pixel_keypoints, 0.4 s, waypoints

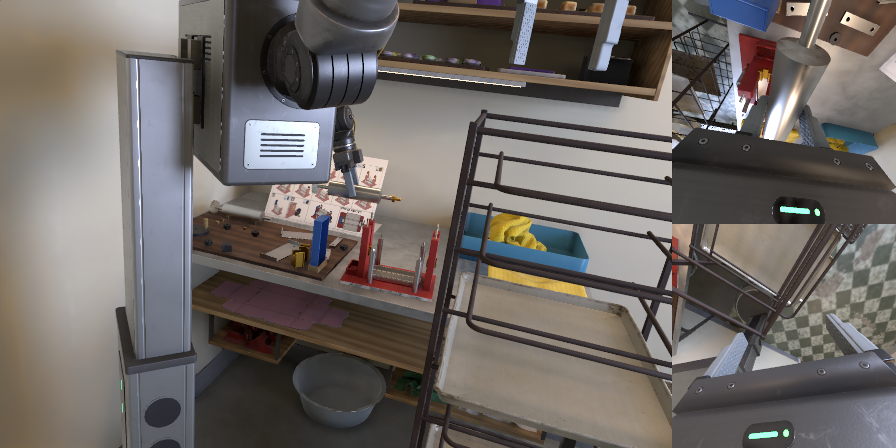R 269 -204 605, -10 94 32, 45 33 -83, 110. L 53 -98 1440, 23 95 23, 27 -29 92, 43. Base. Camera 1423, 10 -94 -32

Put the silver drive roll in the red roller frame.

R742113498677247498764254498 L547405456557463455554470460 B500500500
